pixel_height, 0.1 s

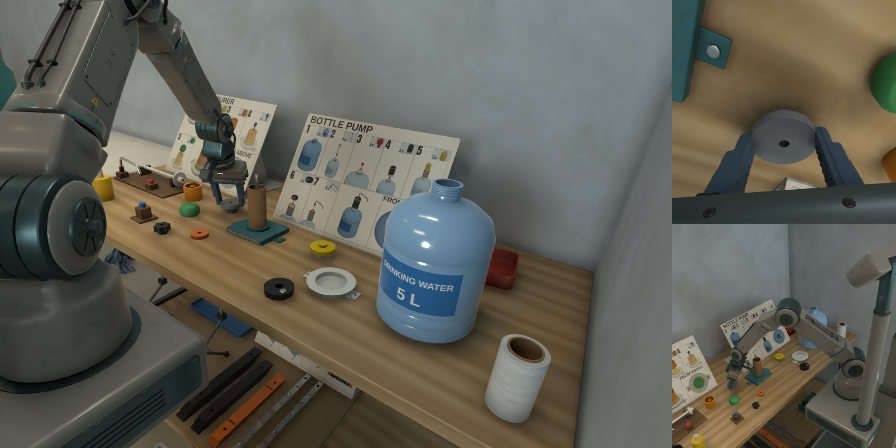R -270 396 975, 3 95 30, -100 1 8, 53. Base. Camera 429, 2 42 91, 100 -5 0

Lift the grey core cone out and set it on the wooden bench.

R229200032500500500521 B500500500
